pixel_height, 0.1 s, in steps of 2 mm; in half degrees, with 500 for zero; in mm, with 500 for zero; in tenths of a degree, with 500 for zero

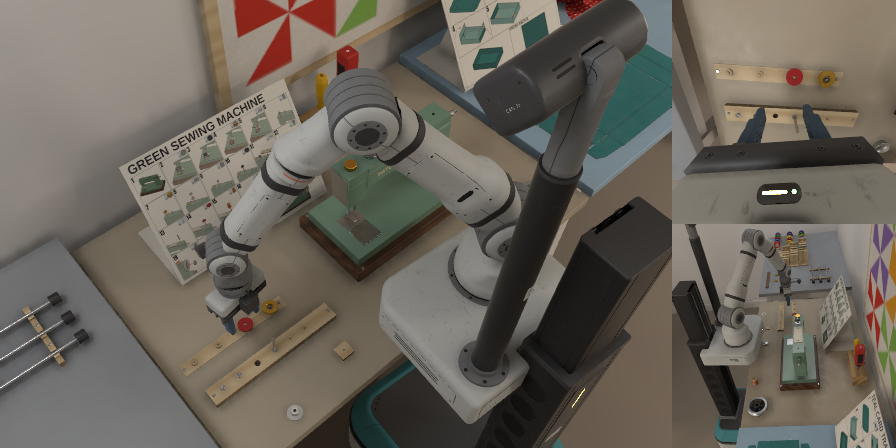R -180 1190 681, 1 100 0, 65 -1 76, 53. Base. Camera 2079, 0 79 61, 100 0 0

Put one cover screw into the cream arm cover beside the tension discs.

R229338431500513501500 B500500500
